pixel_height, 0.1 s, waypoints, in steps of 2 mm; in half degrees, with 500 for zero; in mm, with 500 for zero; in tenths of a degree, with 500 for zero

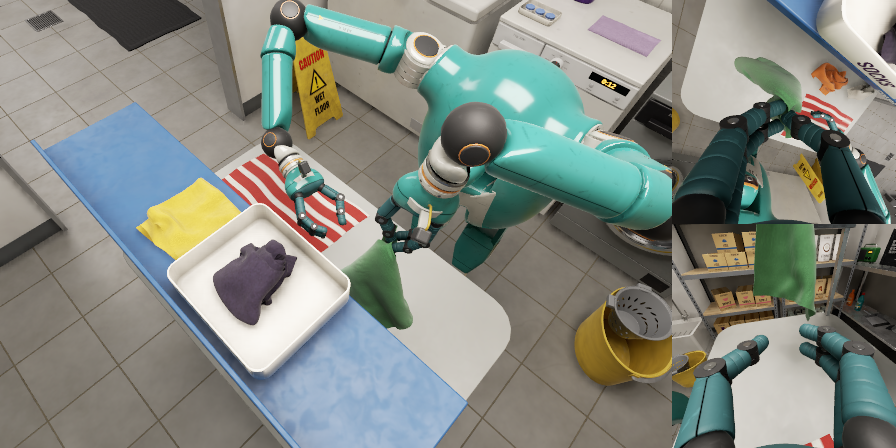R 7 768 505, 54 22 -81, -83 -1 -56, 34, tips 0 -26 146, 12 25 147, -12 25 147. L 109 568 350, -24 97 1, -92 -23 30, 0, tips 0 5 146, 12 -6 148, -12 -7 146. Base. Camera 1809, 2 83 55, 100 -2 0

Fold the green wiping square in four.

R331224522500501499501t500500500i500501500m500500500 L396236621505478500500t500483492i500515493m500510496 B500500500
